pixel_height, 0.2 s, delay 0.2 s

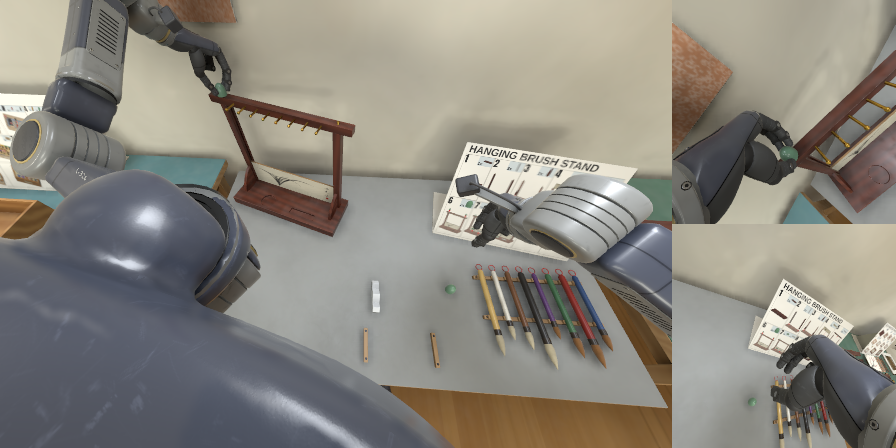R 293 395 228, -1 100 0, 55 1 83, 28, tips 15 25 125, 24 68 126, 6 68 126, -10 40 66, -22 39 60. L -309 305 623, 0 100 0, -55 0 -83, 17, tips 16 -31 124, 25 -62 125, 7 -63 125, -10 -43 56, -22 -42 51. Base. Head 34 57. Camera 675, 0 84 54, 100 0 0

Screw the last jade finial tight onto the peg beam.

R479233280500500500500t500500500i500500500m500500500r500500500l500500500 L218086370500512500485t500476491i498511496m499512495r500500500l501500500 B500500500
